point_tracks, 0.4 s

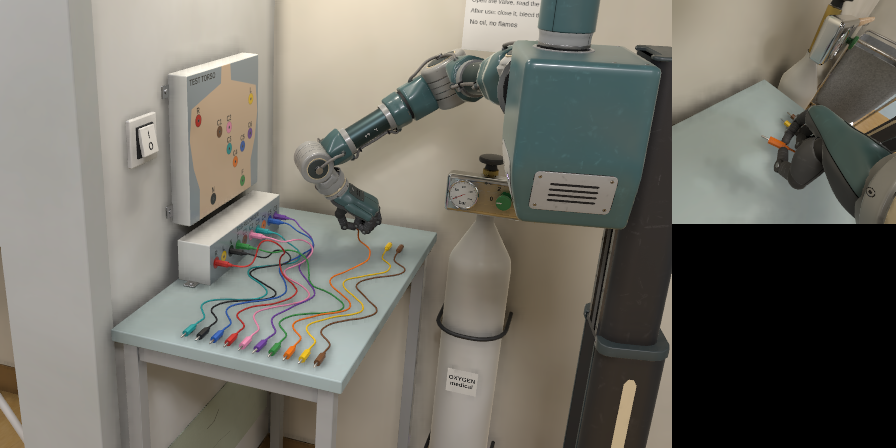R 50 17 1697, -5 76 65, 100 4 2, 0, tips 18 35 106, 19 55 108, 7 45 63, -10 43 56, -22 42 51. Base. Camera 656, 4 -93 -36
0: (361.6, 187.9, 1.619)
1: (353.3, 230.6, 1.697)
2: (362.4, 231.0, 1.697)
3: (0.018, 0.035, 0.106)
4: (0.019, 0.055, 0.108)
5: (0.007, 0.045, 0.063)
6: (-0.010, 0.043, 0.056)
7: (-0.022, 0.042, 0.051)
base: (0.000, 0.000, 0.000)

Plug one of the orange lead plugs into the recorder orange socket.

0: (355.5, 177.6, 1.609)
1: (342.2, 221.7, 1.681)
2: (350.8, 221.2, 1.687)
3: (0.020, 0.050, 0.098)
4: (0.022, 0.040, 0.098)
6: (-0.011, 0.042, 0.056)
7: (-0.021, 0.041, 0.051)
